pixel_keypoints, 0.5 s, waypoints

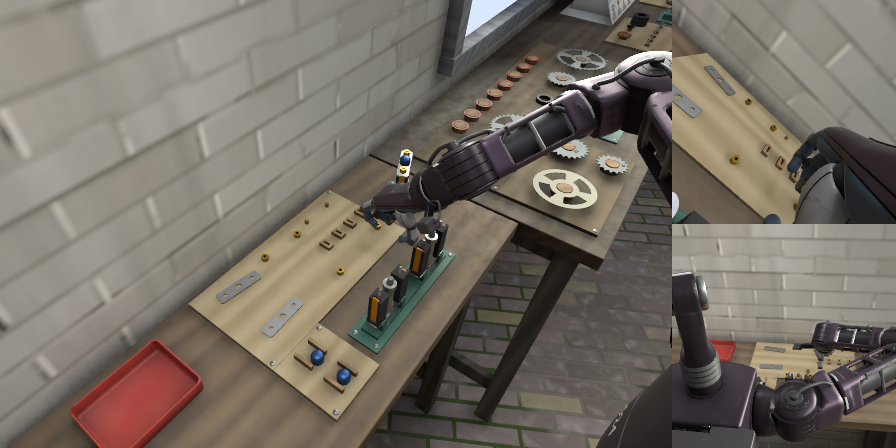R 86 17 776, -1 70 72, -79 -45 42, 27, tips 13 11 91, 13 66 91, 5 37 62, -8 34 55, -18 33 50. Base. Camera 1536, 1 -71 -70

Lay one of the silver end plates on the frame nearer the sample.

R444548494459627495440609491t500505499i500494500m500501500l501500500 B500500500
